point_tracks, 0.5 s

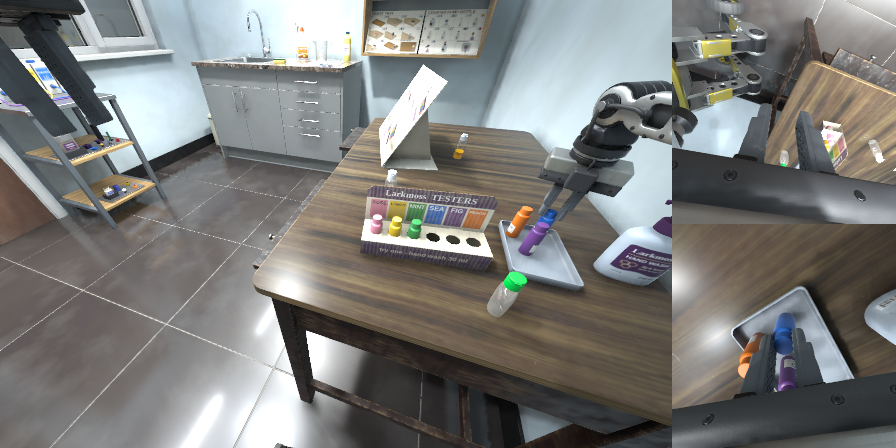R 453 -26 502, 5 73 68, 78 40 -49, 18. L -244 -102 225, 25 80 55, 20 -60 78, 26. Base. Camera 375, 0 -78 -63
0: (590.1, 157.9, 0.421)
1: (540.8, 207.1, 0.512)
2: (563.0, 213.9, 0.493)
10: (-77.9, -75.1, 0.159)
11: (98.5, 108.9, 0.243)
12: (47.3, 121.0, 0.207)
base: (0.000, 0.000, 0.000)

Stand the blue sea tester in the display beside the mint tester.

0: (612.5, 126.3, 0.387)
1: (557.3, 185.5, 0.476)
2: (577.8, 190.9, 0.461)
